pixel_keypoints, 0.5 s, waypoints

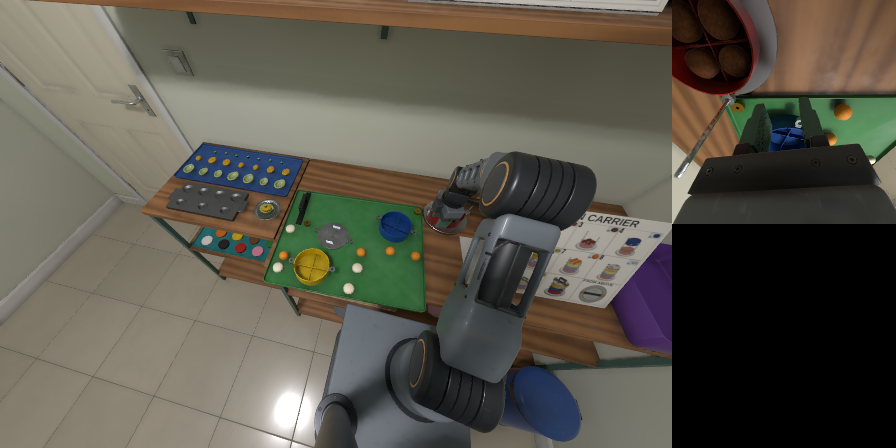R 368 -17 789, 1 56 83, -2 83 -56, 36. Base. Head 14 55. Camera 744, 0 -57 -82

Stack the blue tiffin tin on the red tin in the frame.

R587468505572494497581506512 B500500500
